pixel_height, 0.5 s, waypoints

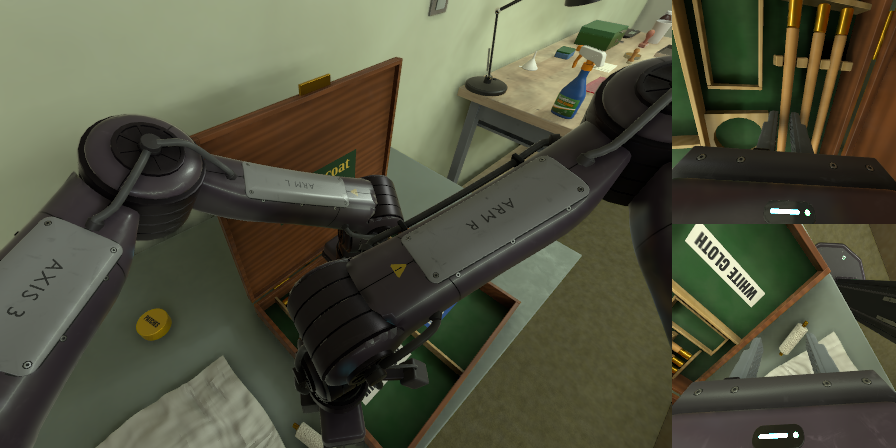R 2 519 123, 0 100 -1, 13 -1 -99, 55. L 14 588 387, -14 98 15, -67 -21 71, 15. Base. Head 0 46. Camera 620, 0 72 69, 100 0 0

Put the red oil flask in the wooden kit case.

R336410108500509499500 L342279054500501499502 B500500500 E499500
